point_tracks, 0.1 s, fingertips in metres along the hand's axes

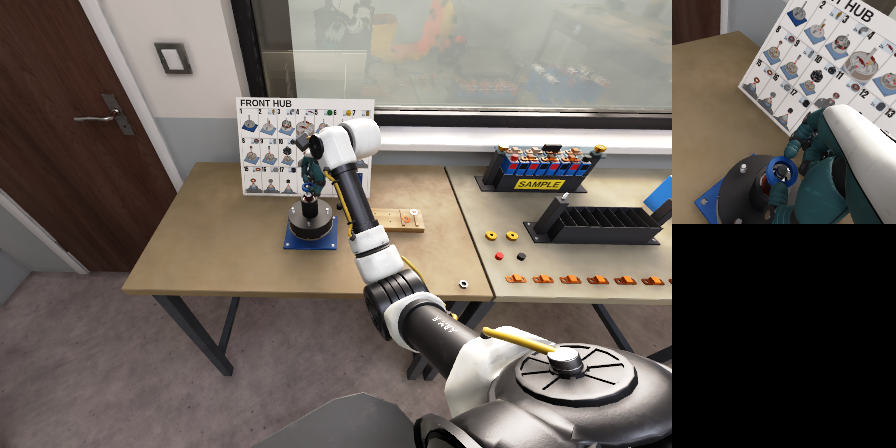R -70 -91 745, -31 73 61, -39 -68 62, 15, tips 17 25 106, 18 67 108, 6 43 68, -10 41 60, -21 40 55. Base. Head -27 46. Camera 653, 0 -68 -73
0: (320.2, 144.7, 0.672)
1: (309.5, 191.3, 0.734)
2: (304.9, 182.9, 0.756)
3 thumb: (0.017, 0.025, 0.106)
4 index: (0.018, 0.067, 0.108)
5 middle: (0.006, 0.043, 0.068)
6 ring: (-0.010, 0.041, 0.060)
7 little: (-0.021, 0.040, 0.055)
base: (0.000, 0.000, 0.000)
head: (-0.472, 0.804)

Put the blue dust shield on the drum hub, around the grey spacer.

0: (319.9, 145.3, 0.674)
1: (309.1, 191.4, 0.737)
2: (304.9, 183.7, 0.757)
3 thumb: (0.017, 0.026, 0.106)
4 index: (0.018, 0.063, 0.107)
6 ring: (-0.011, 0.041, 0.060)
